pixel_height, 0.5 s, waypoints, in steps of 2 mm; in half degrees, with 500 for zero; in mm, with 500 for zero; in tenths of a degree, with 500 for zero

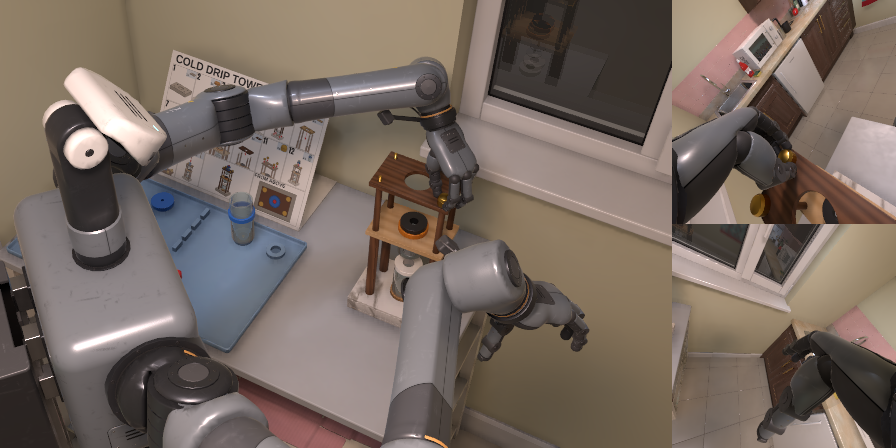R 284 977 733, 0 100 0, 92 0 40, 96, tips 17 -13 122, 29 106 123, 6 107 125, -18 107 121. L 235 1157 1184, 1 100 2, -58 -1 82, 17, tips 17 -30 123, 25 -64 124, 6 -63 124, -13 -41 57. Base. Camera 2315, 2 72 69, 100 -3 0

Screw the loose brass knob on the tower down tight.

R524338669500500500500 L444195580498501500485t500494498i500504499m500503499r500499499 B500500500
